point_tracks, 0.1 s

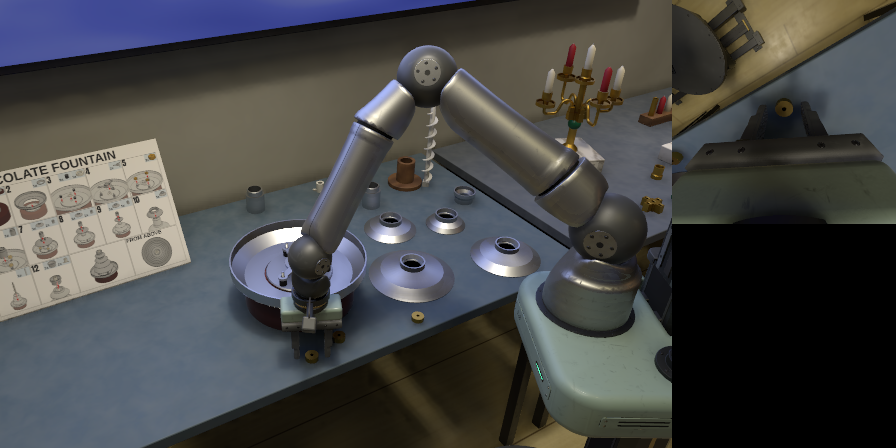R -47 245 1182, -1 84 54, -100 5 -8, 48. Base. Camera 874, 1 -84 -54
0: (310.0, 301.7, 1.117)
1: (328.4, 348.4, 1.185)
2: (293.4, 350.6, 1.179)
base: (0.000, 0.000, 0.000)

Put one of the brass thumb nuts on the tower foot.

0: (310.1, 305.4, 1.121)
1: (328.3, 351.8, 1.189)
2: (293.4, 353.9, 1.183)
